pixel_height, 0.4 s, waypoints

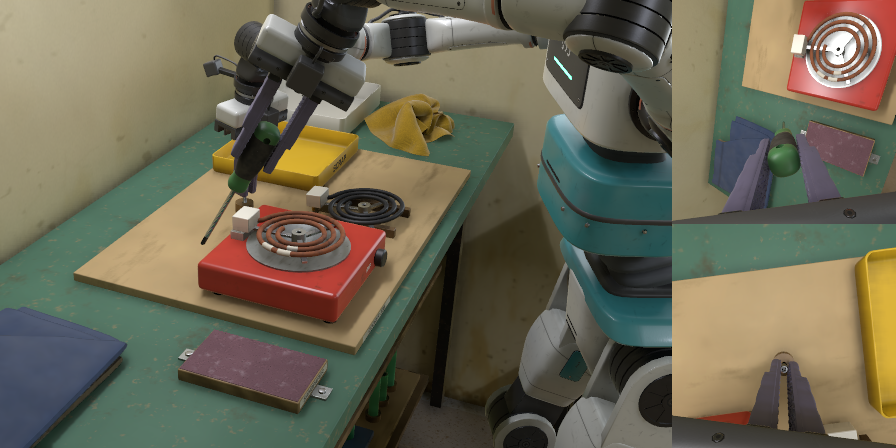R -130 651 1376, -9 99 7, 61 0 79, 10. L -82 430 1006, -44 88 14, 89 45 1, 33. Base. Camera 714, 2 46 89, 100 -4 0

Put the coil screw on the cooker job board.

R244193050500500500490 L255152285500500500467 B500500500
